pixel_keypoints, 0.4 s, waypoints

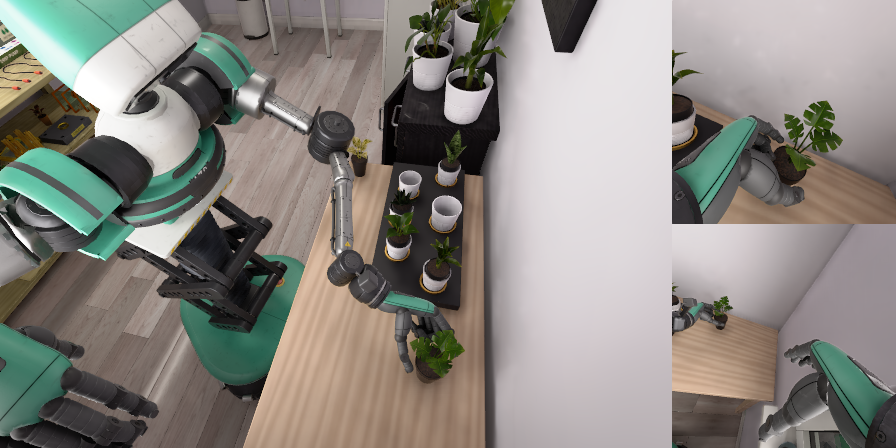R -234 161 352, 14 51 85, 84 38 -37, 96, tips 15 -12 123, 21 106 124, 4 106 125, -13 107 122, -28 104 102. L 171 240 623, 27 96 -10, -96 26 -12, 48, tips 15 -3 125, 14 -90 126, 7 -44 74, -10 -40 66, -21 -39 60. Camera 723, -7 -61 -79

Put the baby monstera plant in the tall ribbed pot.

R154705500 L574601500579705501608691499t500490500i500509500m500500500r500500500l500500500
